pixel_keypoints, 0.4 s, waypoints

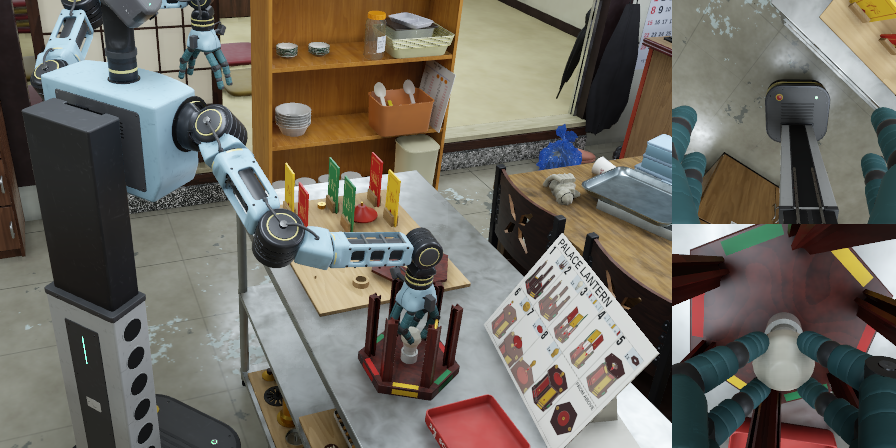R 169 239 1607, -5 86 51, 84 -25 49, 17, tips 19 -17 130, 19 16 130, -19 17 130, -19 -18 130. L -353 -396 1954, -5 86 51, 87 29 -40, 112, tips 19 66 131, 19 -66 131, -19 -66 131, -19 66 131. Base. Camera 1126, 5 -86 -52

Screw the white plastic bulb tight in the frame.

R580592500566663499582654501t500498500i500503500m500502500r500498500 L367215500 B500500500
